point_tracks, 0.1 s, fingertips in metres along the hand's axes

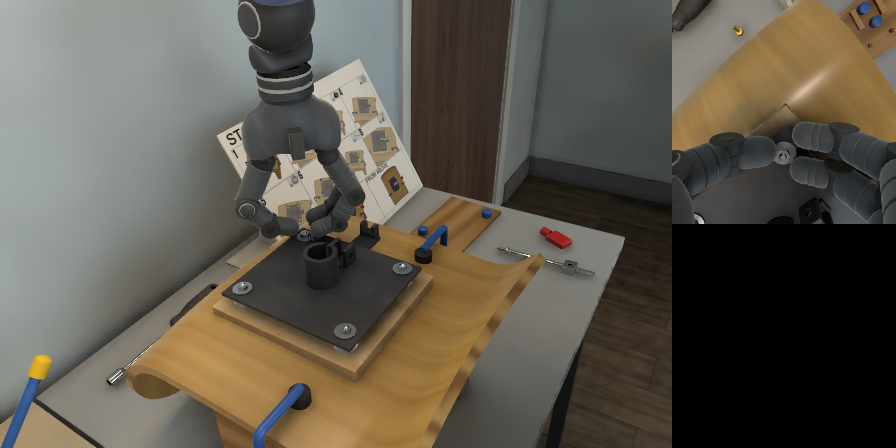R -40 8 723, 8 84 54, 98 -17 13, 11, tips 0 -17 159, 15 16 160, -15 16 160. Base. Camera 625, -7 -84 -54
0: (292.1, 141.9, 0.658)
1: (291.0, 231.6, 0.721)
2: (315.2, 227.4, 0.725)
3 thumb: (0.000, -0.017, 0.159)
4 index: (0.015, 0.016, 0.160)
5 middle: (-0.015, 0.016, 0.160)
base: (0.000, 0.000, 0.000)

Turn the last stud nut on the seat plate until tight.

0: (290.5, 142.0, 0.657)
1: (290.9, 234.6, 0.715)
2: (311.2, 225.2, 0.729)
3 thumb: (0.000, -0.018, 0.159)
